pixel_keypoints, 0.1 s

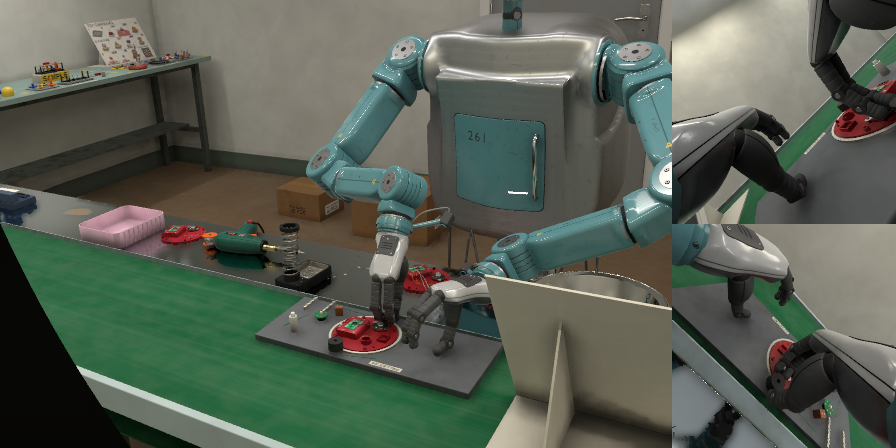R 97 155 1224, 6 93 36, -45 34 -82, 27, tips 15 23 124, 24 66 125, 6 63 125. L 142 190 1096, -44 89 -6, 65 37 67, 59, tips 16 -10 121, 24 -84 125, 7 -84 126. Base. Camera 624, -6 -93 -36

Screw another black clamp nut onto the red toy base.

R552537500560619504546641495t500496500i500507500m500510500 L621582502605693506573672498t497514500i500499500 B500500500
